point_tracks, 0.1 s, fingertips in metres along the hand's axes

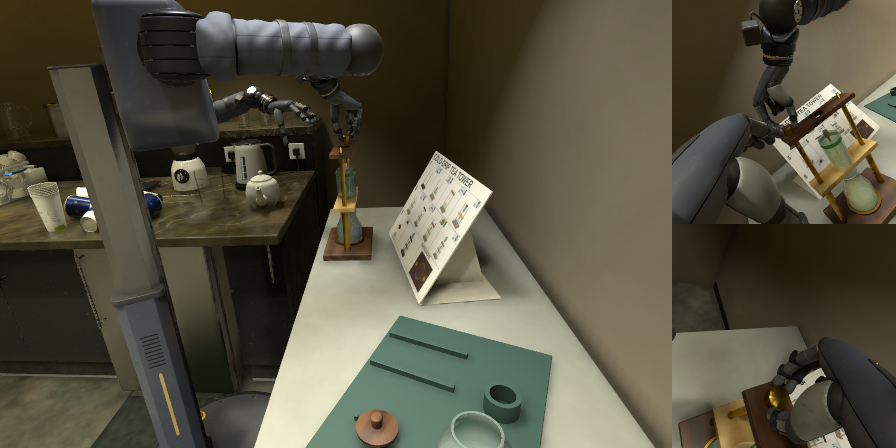R 30 -268 1198, 7 93 37, 79 -28 54, 22, tips 15 28 124, 24 65 125, 6 65 125, -10 40 66, -21 39 59. L -125 -297 1278, 45 89 -7, -71 40 58, 96, tips 15 12 123, 21 -106 124, 4 -106 125, -13 -107 122, -28 -104 102. Camera 1383, -7 -93 -37
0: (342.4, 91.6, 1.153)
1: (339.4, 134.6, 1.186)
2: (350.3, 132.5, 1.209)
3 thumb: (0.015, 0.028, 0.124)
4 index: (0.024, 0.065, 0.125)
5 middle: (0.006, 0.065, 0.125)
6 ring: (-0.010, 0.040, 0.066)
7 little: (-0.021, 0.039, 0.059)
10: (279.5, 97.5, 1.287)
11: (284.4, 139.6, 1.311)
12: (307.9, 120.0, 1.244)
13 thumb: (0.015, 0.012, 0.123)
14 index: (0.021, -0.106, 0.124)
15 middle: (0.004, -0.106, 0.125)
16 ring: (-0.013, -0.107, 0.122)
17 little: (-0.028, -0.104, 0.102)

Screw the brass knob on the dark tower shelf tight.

0: (342.4, 91.5, 1.153)
1: (341.9, 134.1, 1.191)
2: (348.0, 132.9, 1.204)
3 thumb: (0.018, 0.055, 0.114)
4 index: (0.022, 0.053, 0.121)
5 middle: (0.006, 0.053, 0.120)
6 ring: (-0.010, 0.041, 0.063)
7 little: (-0.021, 0.039, 0.057)
10: (279.4, 97.6, 1.288)
11: (284.3, 139.6, 1.313)
12: (307.8, 120.1, 1.245)
